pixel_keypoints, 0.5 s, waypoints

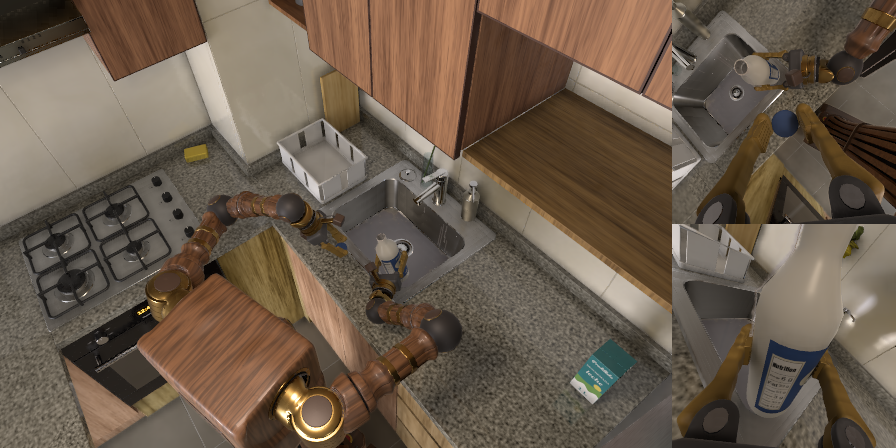R 173 103 1501, 26 -67 70, 91 -7 -41, 66. L 13 59 1339, 60 48 64, 4 78 -62, 31. Camera 2272, -9 -62 -78

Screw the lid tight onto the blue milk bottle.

R536612488524564480550565498 L492493509521531509519512505
